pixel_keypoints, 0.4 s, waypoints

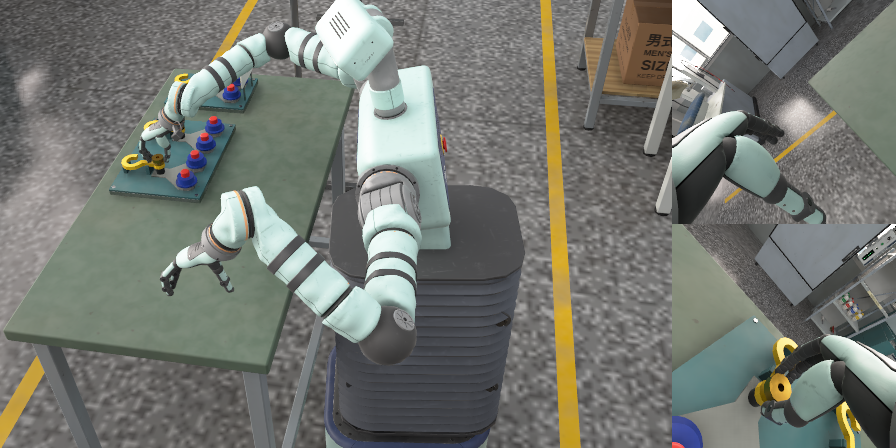R -455 -167 1951, 3 74 67, -98 -9 15, 29, tips 11 18 104, 18 61 105, 3 59 105. L -231 107 1297, 2 75 66, 100 1 -5, 81, tips 13 10 103, 18 -89 104, 3 -89 105. Base. Camera 2022, -2 -75 -66

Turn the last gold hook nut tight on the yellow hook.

R313341500329395507315405493t502504500i500497500m500498500 L354515500393593500335592500 B500500500
